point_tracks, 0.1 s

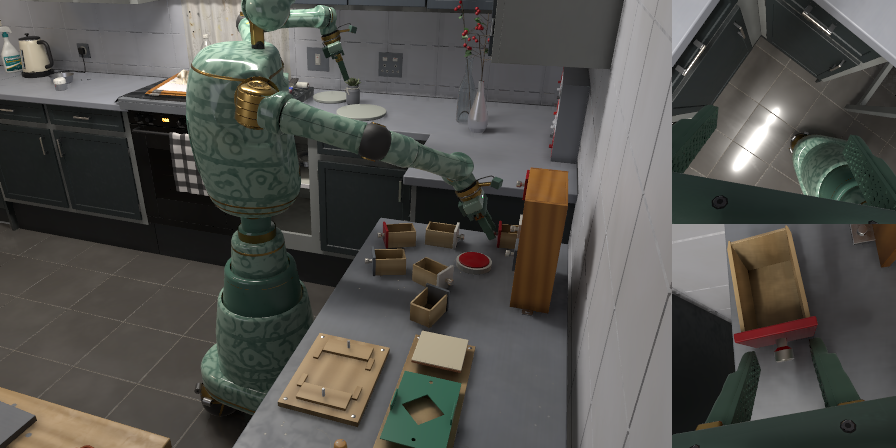R 438 19 1628, 52 81 26, -26 45 -86, 44. L 32 -554 2120, 36 83 44, 6 45 -89, 110. Base. Camera 807, -2 -89 -46
0: (470.7, 194.7, 1.597)
1: (490.5, 224.7, 1.656)
2: (489.7, 235.1, 1.601)
10: (332.0, 40.9, 2.067)
11: (345.0, 76.3, 2.062)
12: (342.4, 68.7, 2.178)
base: (0.000, 0.000, 0.000)

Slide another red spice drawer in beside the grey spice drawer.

0: (470.6, 196.9, 1.600)
1: (490.5, 226.7, 1.659)
2: (489.7, 237.1, 1.604)
10: (331.9, 40.9, 2.067)
11: (344.9, 76.3, 2.062)
12: (342.4, 68.7, 2.178)
